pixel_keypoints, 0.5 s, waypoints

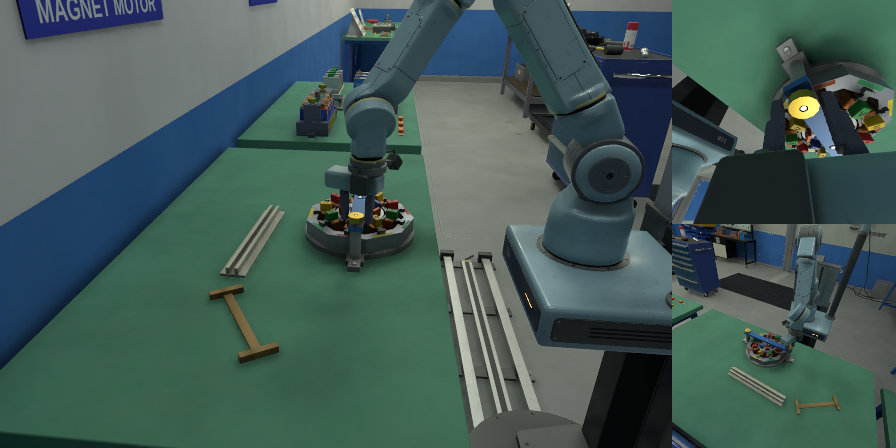R 56 -14 952, -1 90 43, -90 -19 38, 37. Base. Camera 498, 1 -90 -43

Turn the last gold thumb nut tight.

R529391519538476546516488489
